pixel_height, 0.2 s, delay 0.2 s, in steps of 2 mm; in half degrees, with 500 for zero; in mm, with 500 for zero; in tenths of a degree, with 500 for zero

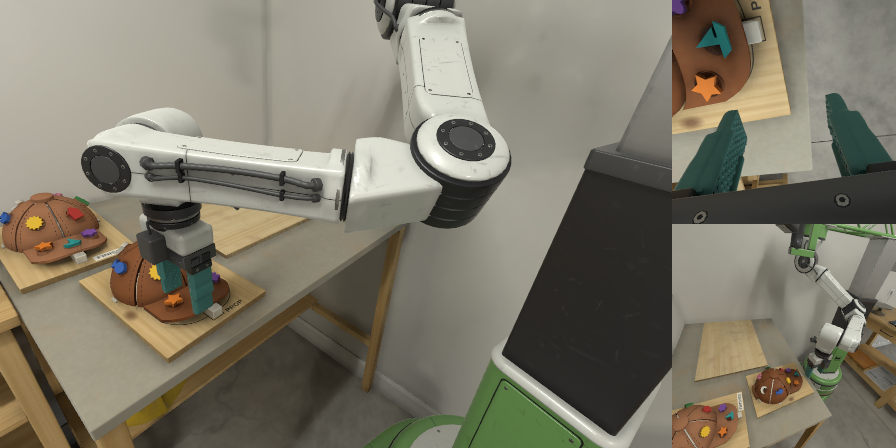R -195 342 393, 0 100 -1, 83 -1 -56, 64. Base. Camera 1304, 4 47 88, 100 -8 0

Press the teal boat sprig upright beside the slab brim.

R169312497500500501529 B500500500
